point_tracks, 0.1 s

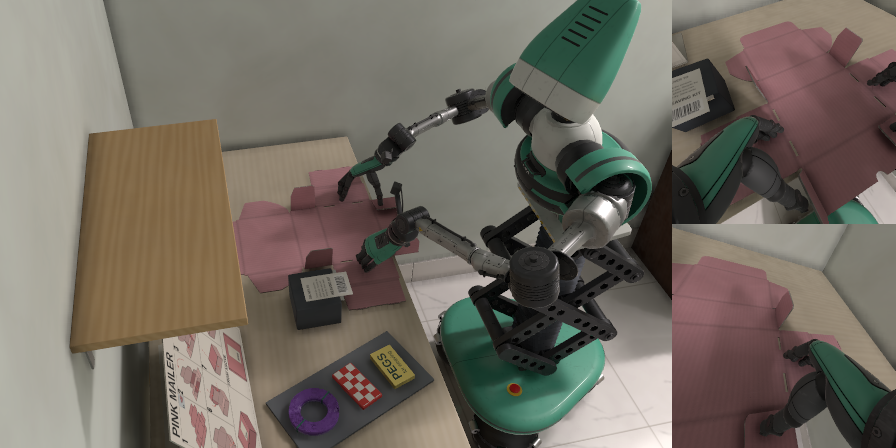R 71 -71 1950, -3 90 43, -96 -15 25, 96, tips 15 -11 123, 21 102 125, 4 106 125, -15 106 122, -28 104 102. L 128 70 1766, 26 32 91, 94 -30 -17, 96, tips 15 12 123, 22 -106 124, 4 -106 125, -12 -107 122, -28 -104 102. Base. Camera 1285, 0 -74 -67
0: (361.5, 159.1, 1.898)
1: (379.3, 201.1, 1.935)
2: (340.5, 195.4, 1.964)
3: (0.015, -0.011, 0.123)
4: (0.021, 0.102, 0.125)
5: (0.004, 0.106, 0.125)
6: (-0.015, 0.106, 0.122)
7: (-0.028, 0.104, 0.102)
10: (374.2, 236.0, 1.656)
11: (405.1, 243.2, 1.756)
12: (362.8, 256.0, 1.776)
13: (0.015, 0.012, 0.123)
14: (0.022, -0.106, 0.124)
15: (0.004, -0.106, 0.125)
16: (-0.012, -0.107, 0.122)
17: (-0.028, -0.104, 0.102)
base: (0.000, 0.000, 0.000)

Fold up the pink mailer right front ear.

0: (360.0, 152.9, 1.896)
1: (378.4, 194.9, 1.932)
2: (339.7, 189.8, 1.964)
3: (0.016, -0.010, 0.123)
4: (0.022, 0.105, 0.124)
5: (0.004, 0.107, 0.125)
6: (-0.019, 0.106, 0.122)
10: (373.8, 237.5, 1.661)
11: (405.4, 243.9, 1.760)
12: (363.5, 257.4, 1.781)
16: (-0.014, -0.107, 0.121)
